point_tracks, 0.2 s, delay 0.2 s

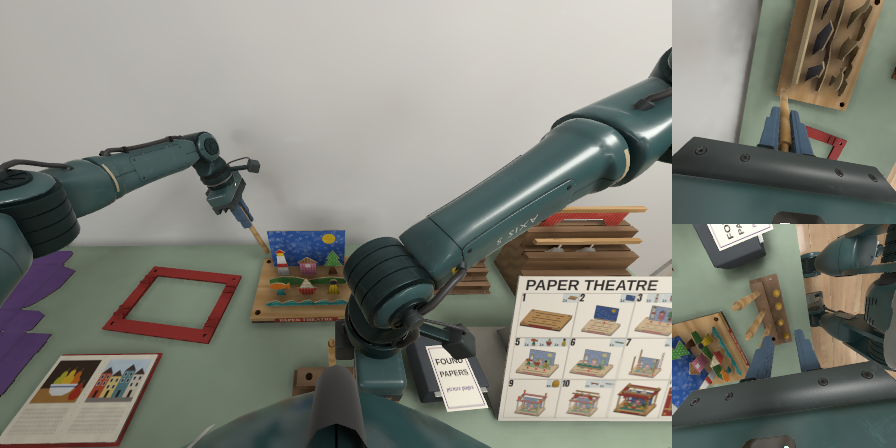R 44 206 361, 0 75 66, 1 66 -75, 30. L -233 -9 672, 26 72 65, 3 66 -75, 13. Base. Head 0 41. Camera 626, 0 -75 -66
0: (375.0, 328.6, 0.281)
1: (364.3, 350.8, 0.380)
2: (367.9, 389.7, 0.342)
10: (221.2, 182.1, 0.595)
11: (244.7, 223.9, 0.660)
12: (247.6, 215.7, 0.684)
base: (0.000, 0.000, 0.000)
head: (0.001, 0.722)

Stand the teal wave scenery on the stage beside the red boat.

0: (374.8, 328.4, 0.282)
1: (364.2, 350.7, 0.380)
2: (367.8, 389.5, 0.342)
10: (224.8, 193.0, 0.614)
11: (247.8, 230.9, 0.684)
12: (249.5, 225.9, 0.699)
